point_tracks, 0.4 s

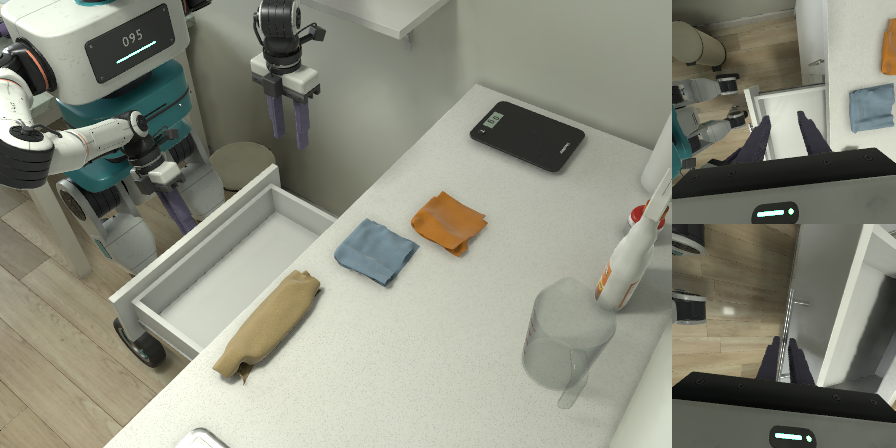R -329 10 1374, 36 80 49, 71 11 -69, 17. L -90 -176 1234, 3 68 73, 79 43 -43, 50. Base. Camera 1837, -3 -68 -74
0: (161.3, 183.1, 1.315)
1: (183.4, 226.5, 1.387)
2: (192.4, 228.4, 1.361)
10: (285.0, 85.2, 1.146)
11: (303.6, 142.1, 1.219)
12: (277.0, 129.1, 1.249)
base: (0.000, 0.000, 0.000)

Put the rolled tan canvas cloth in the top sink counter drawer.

0: (151.7, 168.6, 1.262)
1: (172.4, 212.7, 1.342)
2: (183.6, 216.0, 1.314)
10: (283.9, 87.8, 1.142)
11: (302.5, 145.7, 1.214)
12: (274.4, 131.7, 1.245)
